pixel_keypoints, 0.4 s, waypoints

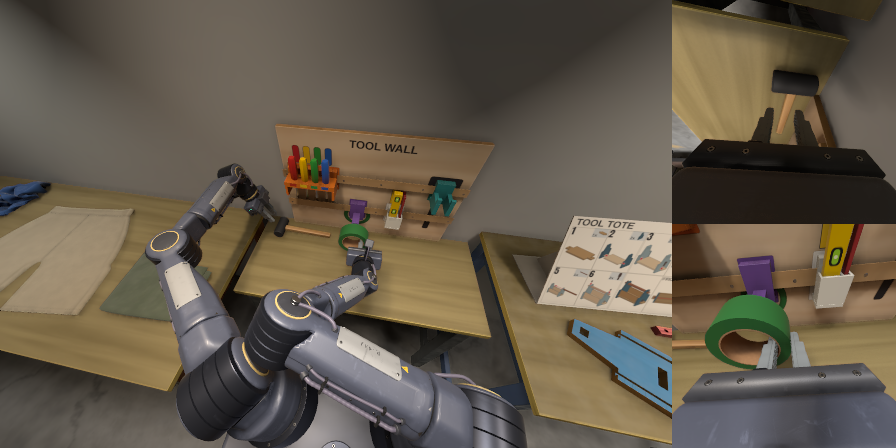R 107 70 820, 16 -44 88, 99 12 -11, 18. L -259 -34 912, 41 58 71, 9 -79 60, 29. Base. Camera 1548, 0 -65 -76

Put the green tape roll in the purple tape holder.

R526550526526521519531522521 L424457555441482549437495548 B501500500
